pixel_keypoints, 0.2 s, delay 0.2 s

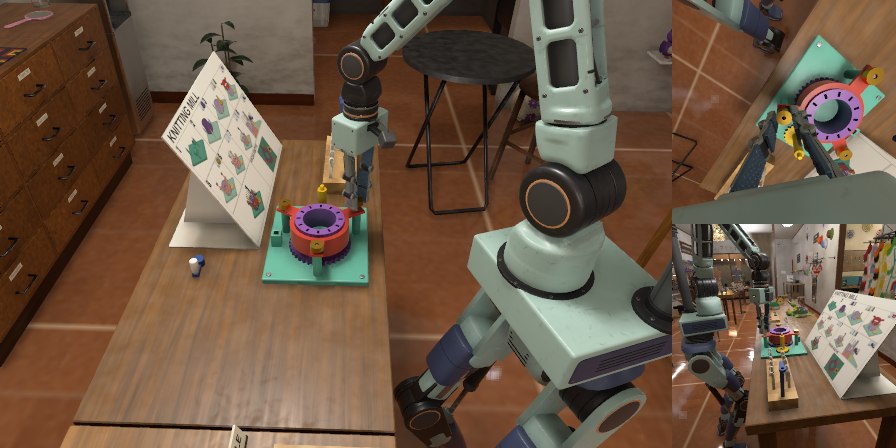R 43 -58 1028, 0 78 63, -66 47 -59, 24. Base. Camera 1573, 0 -78 -63

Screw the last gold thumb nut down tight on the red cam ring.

R522382503523456495517462509
